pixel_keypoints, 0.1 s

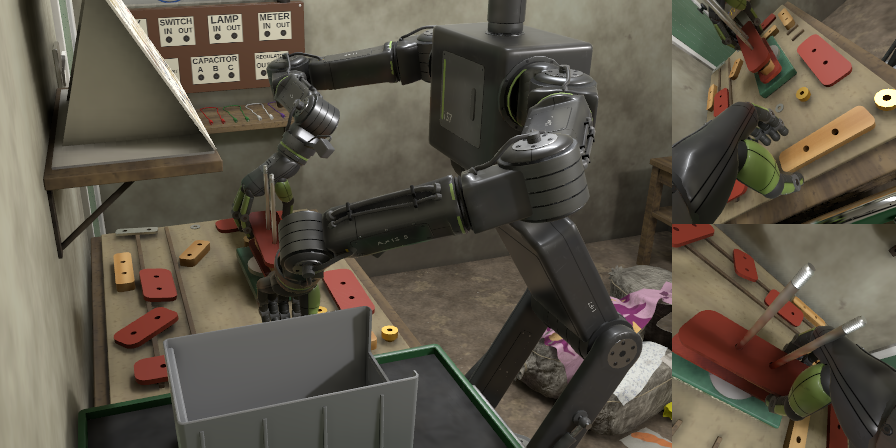R -127 8 1350, 1 92 40, -95 13 -29, 47, tips 15 15 124, 21 78 126, 4 77 125, -12 78 122, -28 80 110. L -52 160 1086, 1 92 40, 31 38 -87, 54, tips 15 -12 124, 21 -81 125, 4 -82 125, -12 -81 121, -27 -84 109. Base. Camera 630, -1 -92 -40

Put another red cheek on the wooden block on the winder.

R428415501447504501414512502t500501500i500499499r500500500l500500500 L461552500t500501500i500500500m500500500r500500500 B500500500
